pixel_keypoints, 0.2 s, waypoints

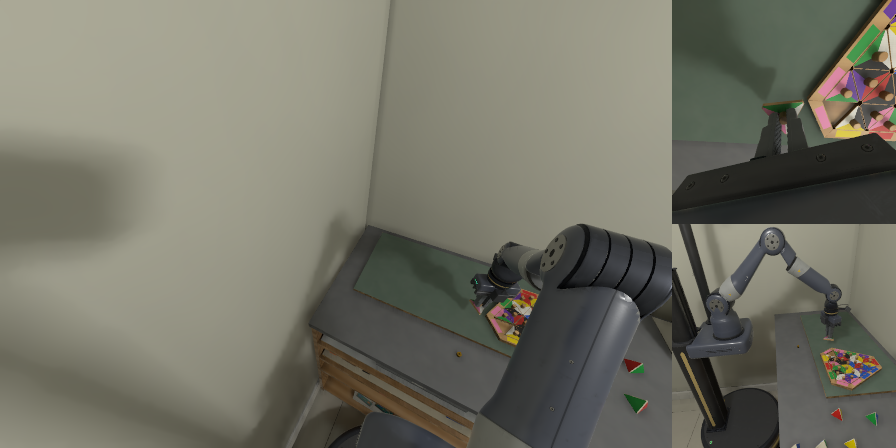R 474 257 750, -1 76 65, 99 8 -9, 11. Base. Camera 768, 0 -75 -66

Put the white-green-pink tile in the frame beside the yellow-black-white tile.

R681598472658629475665630474 B500500500
